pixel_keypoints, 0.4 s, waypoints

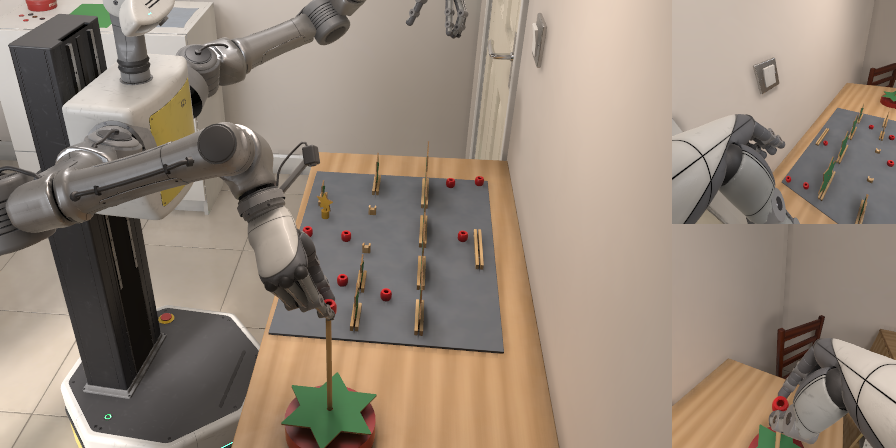R -12 109 988, 51 72 47, -1 55 -83, 8, tips 16 34 134, 17 67 135, 7 49 67, -11 46 60. L 217 -461 1679, -28 93 24, -74 -36 56, 104, tips 9 10 133, 25 -112 135, 6 -113 135, -11 -113 131. Base. Camera 893, -1 -83 -55

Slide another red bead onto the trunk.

R447637572491711564491725572t501508497i501493498m500500500r500499500 L608133500i500500500m500500500
